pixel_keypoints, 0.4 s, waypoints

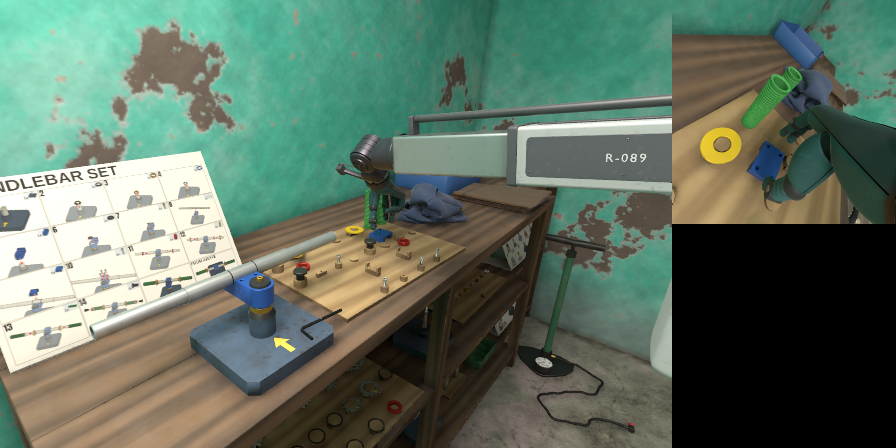R 124 -9 1073, -2 93 36, 59 -28 76, 64, tips 15 8 122, 24 87 123, 6 86 123, -9 31 78, -19 32 70. Base. Camera 433, 2 -93 -36

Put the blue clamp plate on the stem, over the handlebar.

R546449512536518515550505508t500501500i500499500m500500500r500500500l501500500 B500500500
